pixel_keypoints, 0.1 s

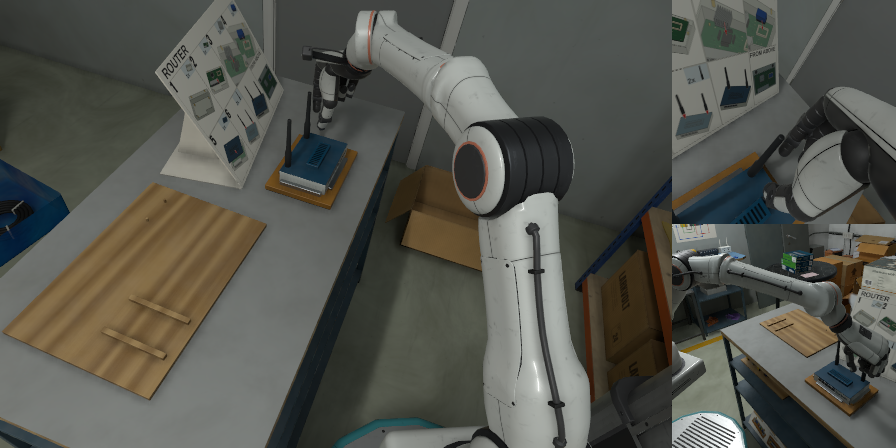R -38 -258 1041, -25 65 71, -19 -76 63, 24, tips 21 35 177, 22 99 178, 9 61 105, -14 57 94, -30 55 84. Camera 726, 11 -66 -74

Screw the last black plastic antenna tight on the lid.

R500243454492325461488311458t500500500i500499500m500500500r500500500l500500500
